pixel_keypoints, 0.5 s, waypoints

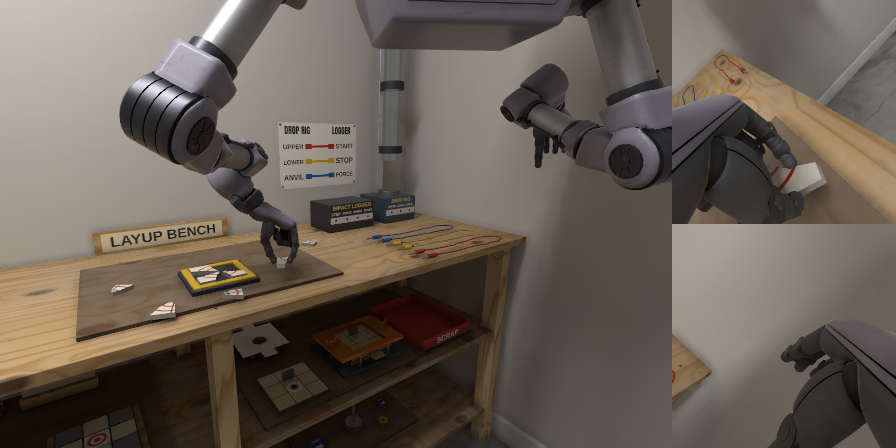R 552 -179 949, 18 88 43, 65 -44 62, 96, tips 15 -12 123, 26 105 124, 5 106 125, -16 106 122, -40 102 103. L -128 80 851, 2 97 23, -95 9 -30, 10, tips 14 -29 124, 22 -64 126, 5 -44 67, -11 -40 59, -27 -38 54. Base. Camera 338, 0 -97 -23

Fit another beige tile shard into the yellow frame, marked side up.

R710328500700408500712387500 L405471535405544532413541536t503489498i499512496m500499496r500498498l500498497 B500500500
